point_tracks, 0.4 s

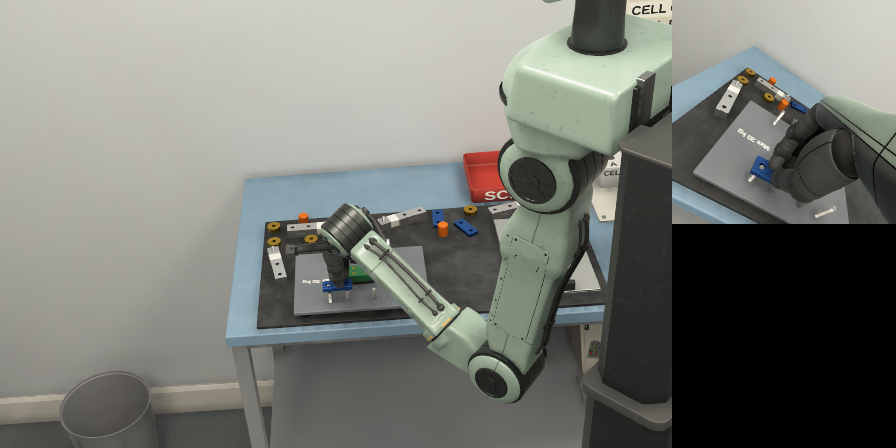R 5 102 1813, 2 76 65, 1 -65 76, 0, tips 19 47 148, 30 60 148, 8 72 151, -13 52 68. Base. Camera 1222, -8 -81 -58
0: (336.5, 229.3, 1.735)
1: (337.6, 279.3, 1.806)
2: (337.7, 272.1, 1.821)
3: (0.019, 0.047, 0.148)
4: (0.030, 0.060, 0.148)
5: (0.008, 0.072, 0.151)
6: (-0.013, 0.052, 0.068)
base: (0.000, 0.000, 0.000)

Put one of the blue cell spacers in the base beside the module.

0: (337.3, 236.3, 1.744)
1: (338.3, 285.7, 1.815)
2: (338.5, 278.5, 1.830)
3: (0.021, 0.059, 0.144)
5: (0.008, 0.062, 0.147)
6: (-0.013, 0.051, 0.068)
